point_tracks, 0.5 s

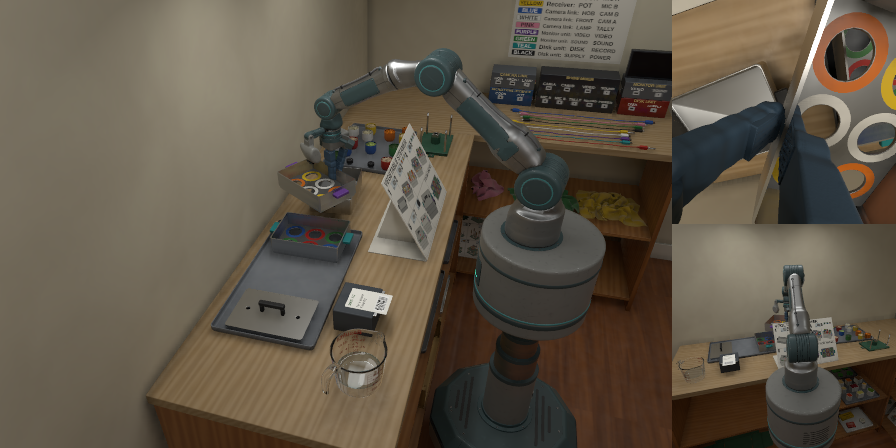R -8 -165 1871, 5 82 57, -76 40 -51, 2. Base. Camera 1116, -3 -82 -58
0: (330.7, 141.4, 1.803)
1: (335.1, 172.5, 1.877)
2: (330.0, 174.9, 1.866)
base: (0.000, 0.000, 0.000)

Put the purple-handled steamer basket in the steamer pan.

0: (337.4, 138.2, 1.854)
1: (341.5, 169.3, 1.925)
2: (335.9, 170.4, 1.920)
